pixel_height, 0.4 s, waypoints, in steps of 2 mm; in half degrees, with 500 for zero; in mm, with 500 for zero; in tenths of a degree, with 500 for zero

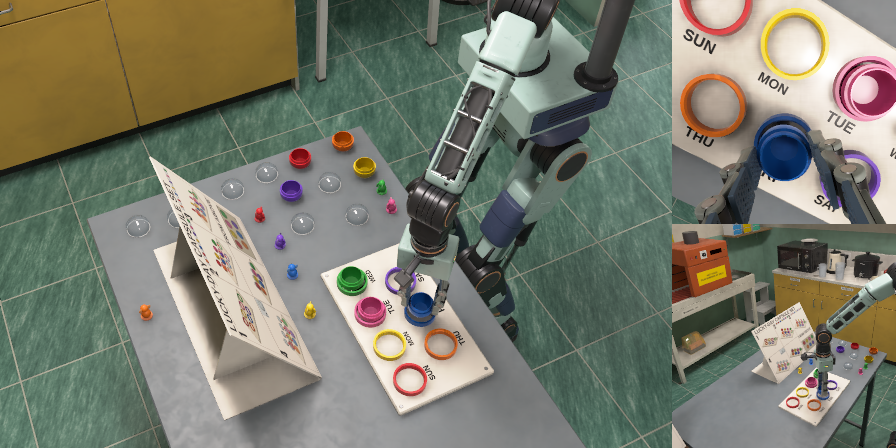R 158 1295 853, 1 100 1, -94 1 33, 46. Base. Camera 2160, 0 78 62, 100 0 0

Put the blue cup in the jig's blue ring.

R420304423499500500494 B500500500
